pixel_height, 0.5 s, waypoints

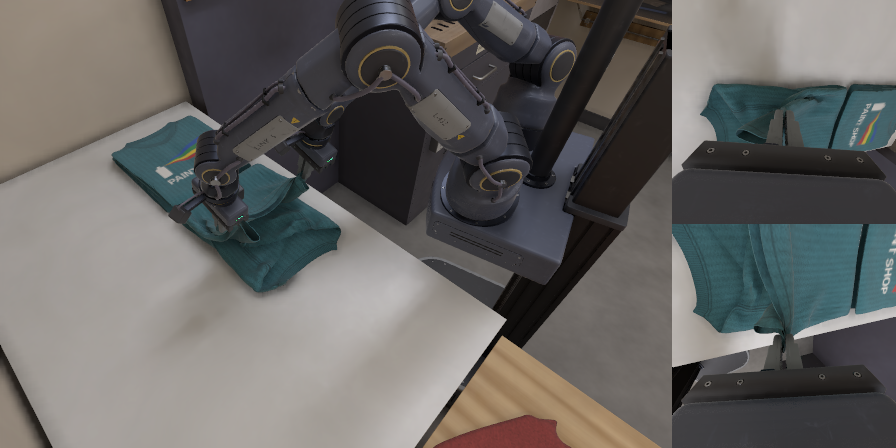R -73 613 705, -22 95 20, -69 -30 65, 5. L -237 613 538, -22 95 21, -69 -30 65, 4. Base. Camera 756, 0 75 66, 100 0 0

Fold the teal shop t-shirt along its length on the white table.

R310183120504500505502 L231236120504500505497
